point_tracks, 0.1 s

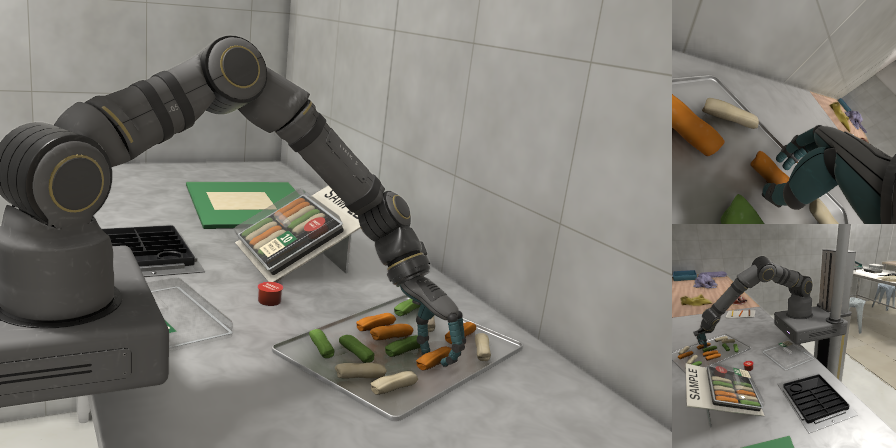R 151 190 1055, -3 97 25, 71 20 -68, 29, tips 13 19 104, 18 60 105, 4 60 105. Base. Camera 510, 9 -95 -30
0: (442.3, 274.7, 1.024)
1: (423.5, 346.2, 1.071)
2: (450.1, 357.0, 1.038)
3: (0.013, 0.019, 0.104)
4: (0.018, 0.060, 0.105)
5: (0.004, 0.060, 0.105)
base: (0.000, 0.000, 0.000)

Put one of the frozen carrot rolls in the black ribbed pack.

0: (442.4, 274.6, 1.024)
1: (426.1, 347.2, 1.068)
2: (447.4, 355.8, 1.041)
3: (0.013, 0.024, 0.104)
4: (0.018, 0.055, 0.105)
5: (0.004, 0.055, 0.105)
